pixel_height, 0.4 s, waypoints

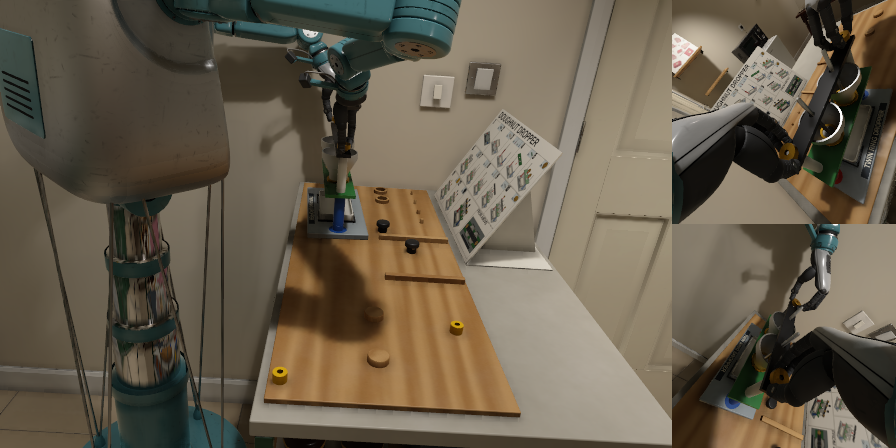R 36 306 1112, 0 100 0, 14 0 99, 21, tips 15 26 124, 21 61 126, 4 62 126. L 24 305 1358, 0 100 0, -88 0 47, 22, tips 15 -26 124, 21 -64 125, 4 -63 125. Base. Camera 532, 3 41 91, 100 -7 0

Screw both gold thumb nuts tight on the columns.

R343143227499500499487t500499500m500500500 L337117227500499500499t500500500i500499500m500499500 B500500500
